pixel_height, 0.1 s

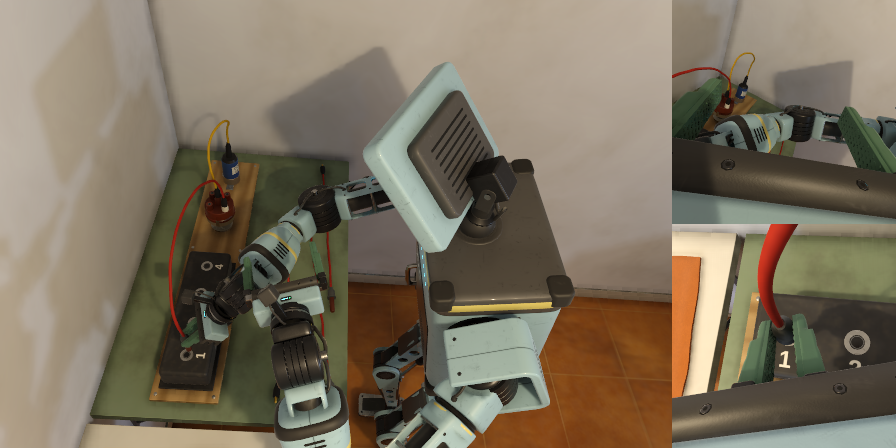R -259 1098 529, -64 75 -17, -28 -3 96, 18. L -37 732 516, -19 7 98, 96 -20 20, 110. Base. Camera 1266, 7 77 63, 100 -9 0

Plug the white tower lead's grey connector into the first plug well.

R184337168500499500483 L280256534
